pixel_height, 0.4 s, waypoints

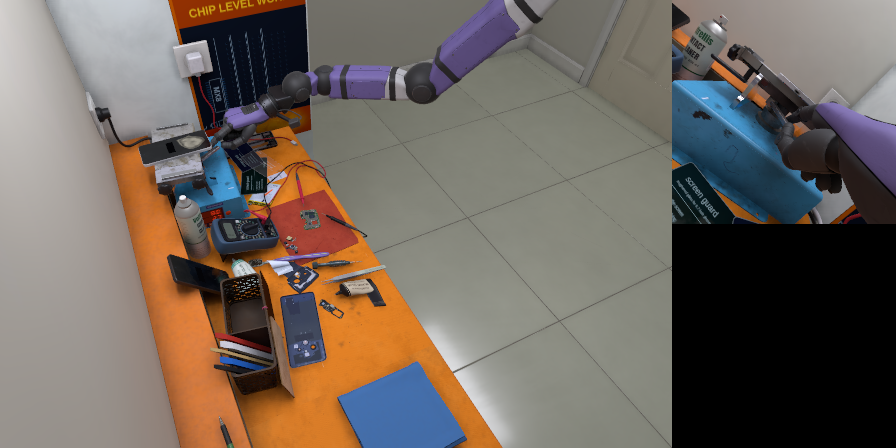R -271 788 962, -44 87 -21, -79 -49 -37, 0, tips 32 78 95, 29 111 115, 5 29 74, -8 26 68, -19 28 65. Base. Camera 877, 0 74 67, 100 0 0

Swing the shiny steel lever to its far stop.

R239154087500500500500t500500500i500500500m500500500r500500500l501500500 B500500500
